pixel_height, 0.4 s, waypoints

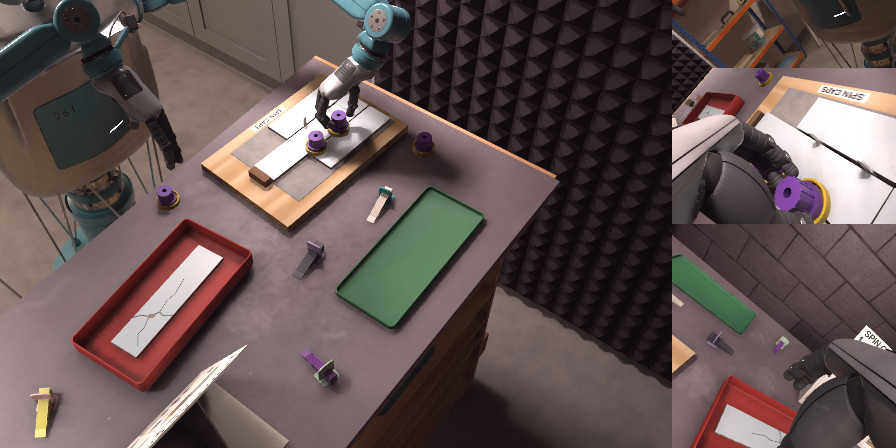R -332 881 872, 0 100 0, 69 0 -72, 96, tips 15 -12 123, 21 106 124, 4 106 125. L -30 1062 1110, 0 100 1, 85 -1 52, 33, tips 15 -22 125, 24 -70 126, 6 -70 126. Base. Camera 1130, -3 79 62, 100 3 0

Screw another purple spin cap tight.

R153140250 L338115069499401500499t501500500i500500500m500499500 B500500500
